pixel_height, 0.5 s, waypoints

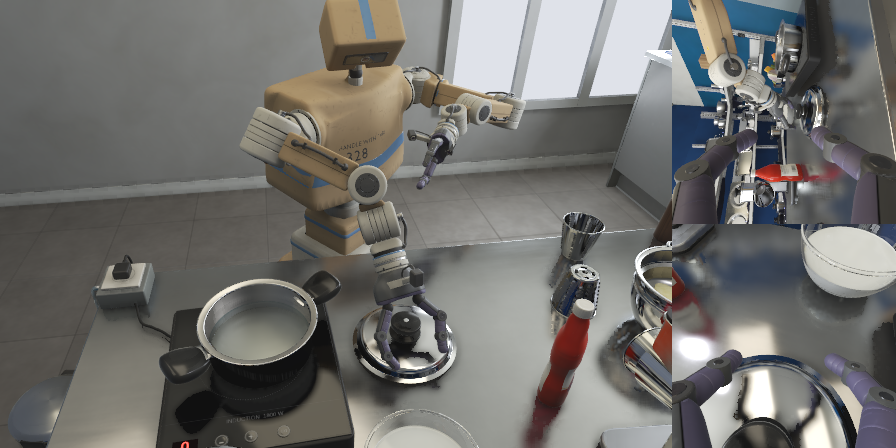R 138 659 576, 27 70 -66, -92 0 -38, 77, tips 0 -47 146, 0 47 147. L 198 537 995, -44 17 -88, -8 97 23, 50, tips 0 34 146, 0 -33 147. Camera 715, 0 56 83, 100 0 0

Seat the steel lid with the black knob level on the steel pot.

R421352055500500500501t500500500i500500500 L423172178500501500501t500500500i500500500
